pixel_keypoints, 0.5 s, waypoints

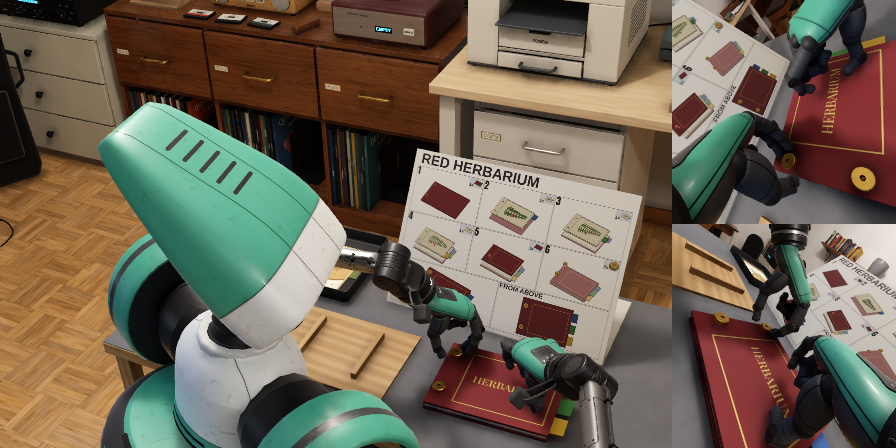R 304 268 1535, -6 60 80, -36 -76 55, 34, tips 16 12 109, 16 78 108, 6 44 75, -10 40 66, -22 39 60. L 208 220 1609, 6 83 56, -97 19 -16, 30, tips 14 -24 124, 24 -69 125, 7 -70 125, -10 -40 66, -21 -39 59. Base. Camera 1131, -7 -83 -56

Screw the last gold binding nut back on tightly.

R697691502688766501672721503t500495499i500500500m500500500r500500500l500500500 L618605499612699490625671509t499500500i500499500m500500500r500500500l500500500 B500500500
